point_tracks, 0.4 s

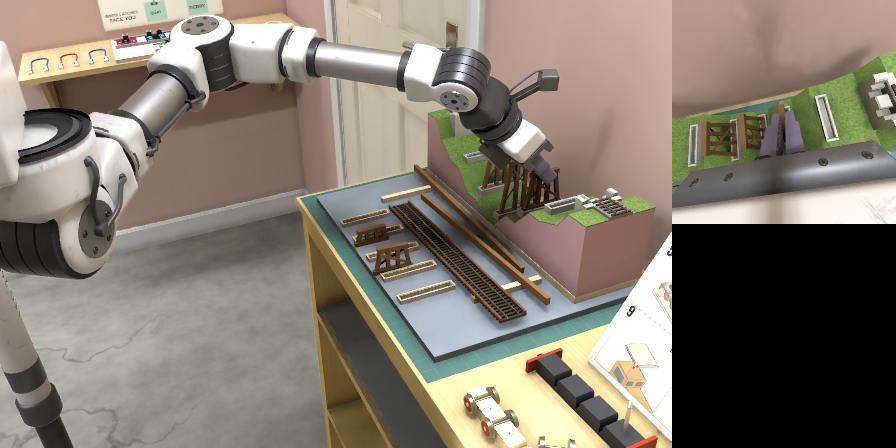R 309 -76 981, 66 49 57, 35 47 -81, 6. Camera 589, -7 -85 -52
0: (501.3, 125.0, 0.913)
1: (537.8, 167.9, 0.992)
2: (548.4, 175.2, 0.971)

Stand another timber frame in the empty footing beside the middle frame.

0: (501.3, 126.6, 0.914)
1: (534.8, 167.4, 0.999)
2: (551.4, 178.8, 0.966)
